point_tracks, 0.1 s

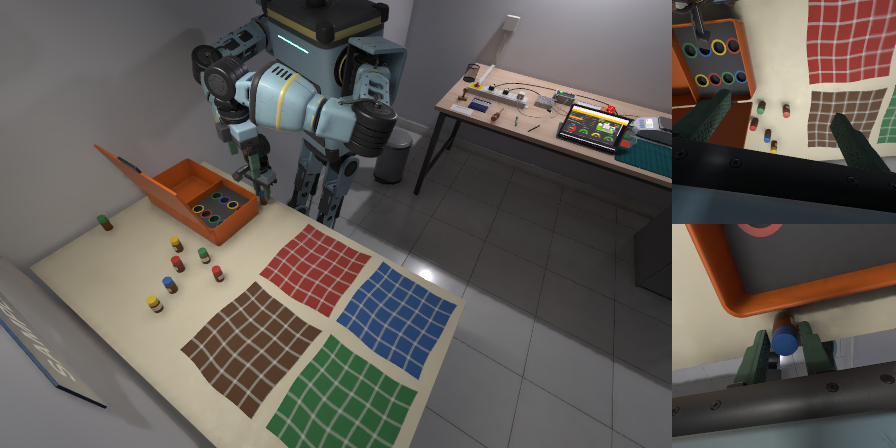R -271 -108 1136, -7 66 75, -84 -44 31, 33. L -234 -161 784, -6 67 74, 62 61 -50, 110. Base. Camera 831, 6 -67 -74
0: (258.1, 168.2, 1.046)
1: (267.6, 196.9, 1.128)
2: (256.6, 191.0, 1.144)
10: (234.6, 116.9, 0.695)
11: (255.9, 173.6, 0.752)
12: (232.0, 147.9, 0.816)
base: (0.000, 0.000, 0.000)

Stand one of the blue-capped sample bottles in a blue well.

0: (258.1, 168.2, 1.046)
1: (267.2, 196.6, 1.128)
2: (257.0, 191.3, 1.144)
10: (234.7, 116.9, 0.695)
11: (255.9, 173.6, 0.752)
12: (232.0, 147.9, 0.816)
